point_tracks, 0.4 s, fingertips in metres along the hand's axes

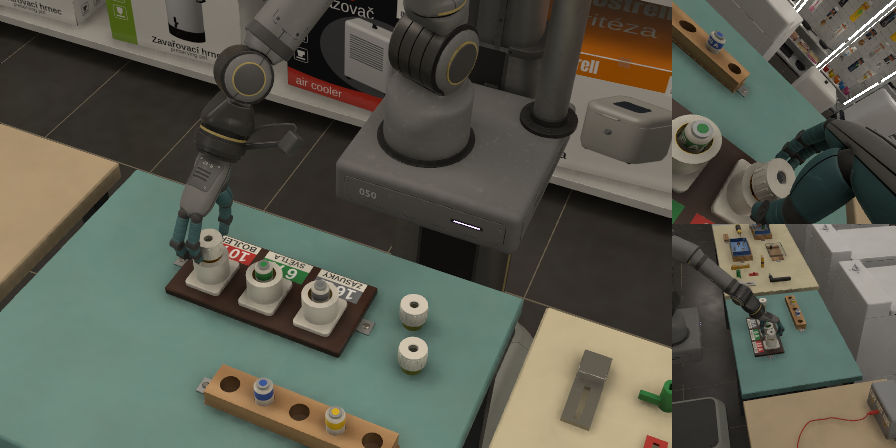R -160 21 1202, 0 71 70, -57 58 -59, 43, tips 13 12 105, 18 66 106, 4 67 105. Base. Camera 1775, 0 -72 -69
0: (198.5, 168.2, 1.118)
1: (223.9, 225.6, 1.221)
2: (191.9, 254.6, 1.184)
3 thumb: (0.013, 0.012, 0.105)
4 index: (0.018, 0.066, 0.106)
5 middle: (0.004, 0.067, 0.105)
base: (0.000, 0.000, 0.000)

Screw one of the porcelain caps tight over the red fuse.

0: (199.1, 167.4, 1.118)
1: (205.1, 223.0, 1.223)
2: (211.5, 257.4, 1.179)
3 thumb: (0.013, 0.011, 0.105)
4 index: (0.018, 0.067, 0.106)
5 middle: (0.004, 0.068, 0.105)
